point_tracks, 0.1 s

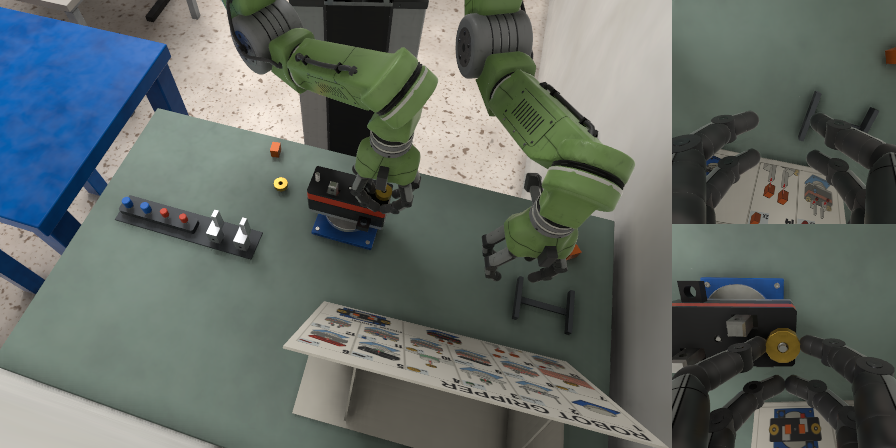R 78 -43 791, 1 48 88, 97 23 -13, 26, tips 18 -21 147, 18 21 147, -18 8 143, -18 -7 143. L 287 66 752, 0 48 88, 100 4 -2, 42, tips 18 29 146, 18 -29 147, -18 -29 146, -18 29 146. Base. Camera 1603, -1 -48 -88
0: (387.7, 153.9, 0.686)
1: (368.0, 194.4, 0.794)
2: (394.5, 200.3, 0.788)
3: (0.018, -0.021, 0.147)
4: (0.018, 0.021, 0.147)
5: (-0.018, 0.008, 0.143)
6: (-0.018, -0.007, 0.143)
10: (541.6, 228.9, 0.647)
11: (532.5, 264.8, 0.752)
12: (493.7, 263.4, 0.753)
13: (0.018, 0.029, 0.146)
14: (0.018, -0.029, 0.147)
15: (-0.018, -0.029, 0.146)
16: (-0.018, 0.029, 0.146)
base: (0.000, 0.000, 0.000)

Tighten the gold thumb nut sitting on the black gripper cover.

0: (394.1, 153.9, 0.687)
1: (372.9, 199.8, 0.789)
2: (400.3, 194.7, 0.794)
3: (0.018, -0.023, 0.147)
4: (0.018, 0.022, 0.147)
5: (-0.018, 0.010, 0.143)
6: (-0.018, -0.009, 0.143)
10: (541.8, 229.1, 0.647)
11: (532.8, 265.0, 0.752)
12: (493.8, 263.6, 0.753)
14: (0.018, -0.029, 0.146)
